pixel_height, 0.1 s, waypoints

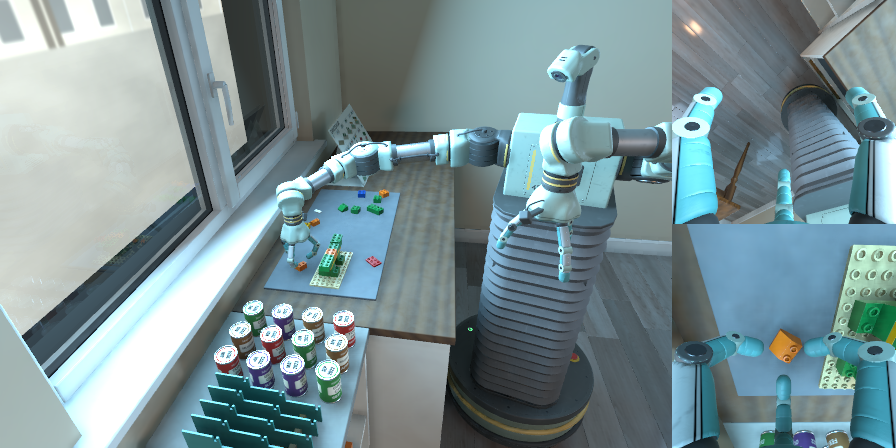R -177 801 1118, 0 100 0, 72 0 -69, 48, tips 0 -33 133, 28 16 133, -28 16 133. L 396 522 712, 0 100 0, -90 0 45, 142, tips 0 82 147, 71 -41 147, -71 -41 147. Base. Camera 841, -4 51 86, 100 7 0

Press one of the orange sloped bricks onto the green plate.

R299266013501501500501t500500500i499499500m500500500 L542250319500500500500 B500500500
